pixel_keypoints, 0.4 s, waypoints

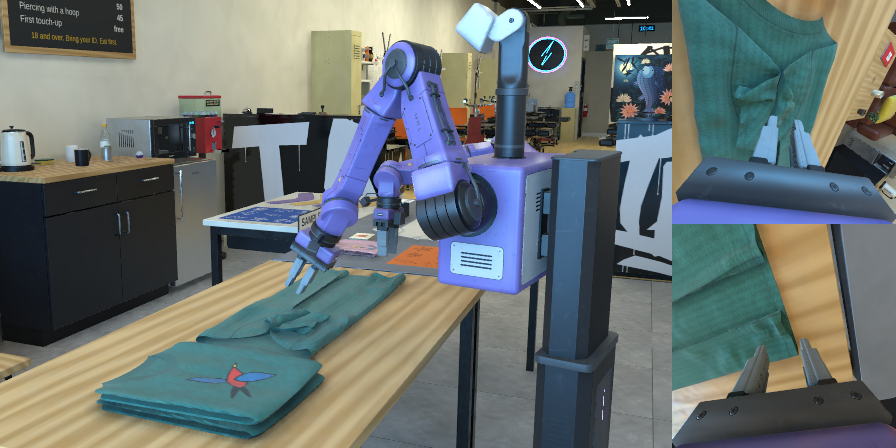R 146 75 2099, -3 99 14, 53 -11 84, 44. L -88 134 1646, -46 81 35, -79 -56 24, 21. Base. Camera 1346, 0 -98 -18

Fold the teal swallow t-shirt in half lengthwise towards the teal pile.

R554479496550544498557538500 L484524500 B500500500
